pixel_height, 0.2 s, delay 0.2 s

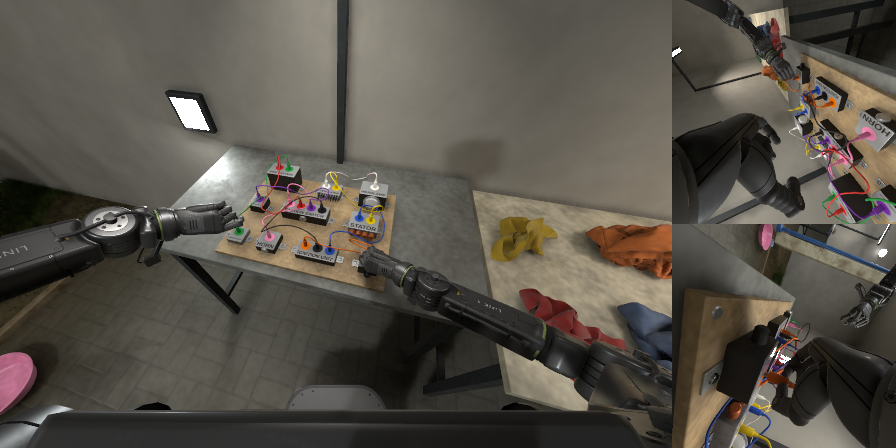R 103 557 362, -9 36 93, -100 -6 -7, 0, tips 14 30 90, 15 48 92, 5 37 52, -9 36 47, -18 35 43. L -260 401 364, 12 50 86, -99 0 14, 31, tips 13 -9 92, 13 -69 92, 6 -37 62, -8 -34 55, -18 -33 50. Base. Head 0 50. Camera 622, 0 77 64, 100 0 0

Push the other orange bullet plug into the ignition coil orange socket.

R370251057500500500499t505525482i506476481m500500500r500499500l500500500 L228214220500500500501t500501500i500500500m500500500r500500499l500500500 B500500500 E499500
